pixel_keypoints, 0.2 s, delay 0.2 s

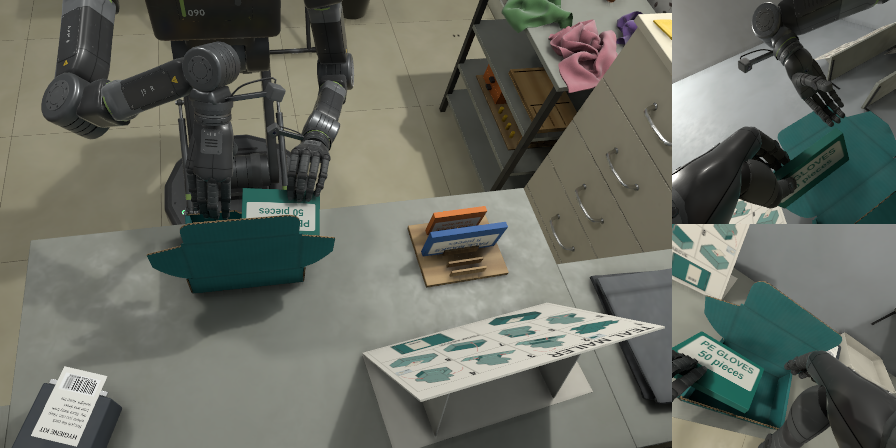R -201 -71 949, -9 42 90, -3 90 -43, 96, tips 15 -12 123, 21 106 124, 4 106 125, -13 107 122, -27 102 103. L -80 -56 1020, -16 95 -26, 0 26 97, 9, tips 16 -34 125, 21 -59 126, 4 -58 126, -12 -56 121, -27 -54 109. Base. Camera 1800, 9 -51 -86

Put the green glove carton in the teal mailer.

R385402527t500500500i500500500m500499500r500500500l499502499 L421370512417451487416443496t499478491i499513495m501506497r500503499l500501499 B500500500
